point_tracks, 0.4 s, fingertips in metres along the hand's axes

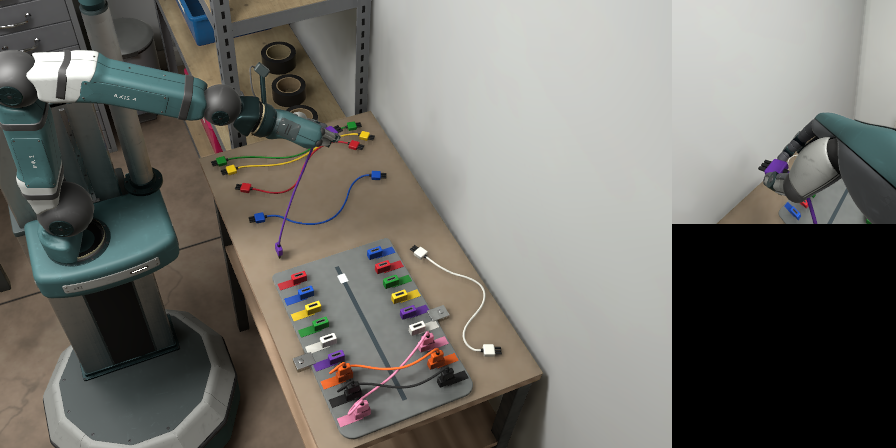R -15 -184 1535, 51 -4 86, 75 50 -43, 10, tips 19 30 124, 15 64 125, 7 45 62. Base. Camera 1434, 0 -65 -76
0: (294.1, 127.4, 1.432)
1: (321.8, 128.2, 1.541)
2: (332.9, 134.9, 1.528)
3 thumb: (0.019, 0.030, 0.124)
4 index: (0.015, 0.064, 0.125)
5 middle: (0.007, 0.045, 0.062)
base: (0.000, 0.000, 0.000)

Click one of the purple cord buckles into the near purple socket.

0: (312.5, 112.1, 1.371)
1: (343.1, 116.8, 1.477)
2: (350.7, 121.6, 1.468)
3 thumb: (0.017, 0.050, 0.117)
4 index: (0.018, 0.045, 0.118)
5 middle: (0.007, 0.045, 0.063)
